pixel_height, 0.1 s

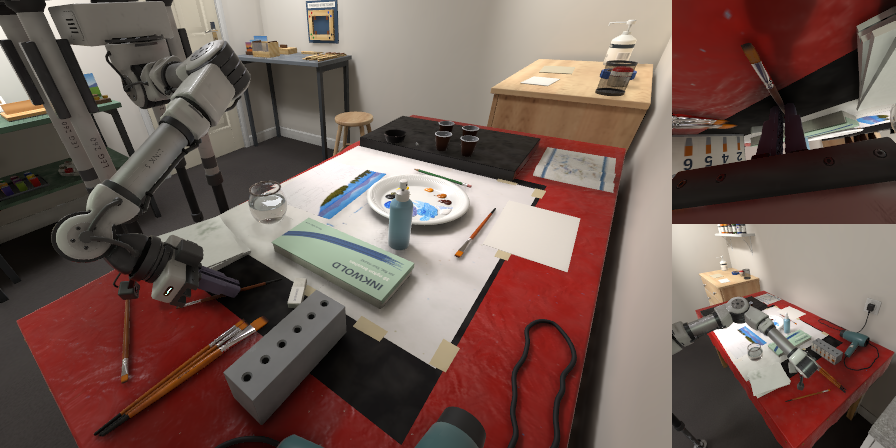R -202 401 403, 66 71 25, -35 0 94, 5. Base. Camera 417, -2 56 83, 100 4 0

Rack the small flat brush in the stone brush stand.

R230281028500500501495
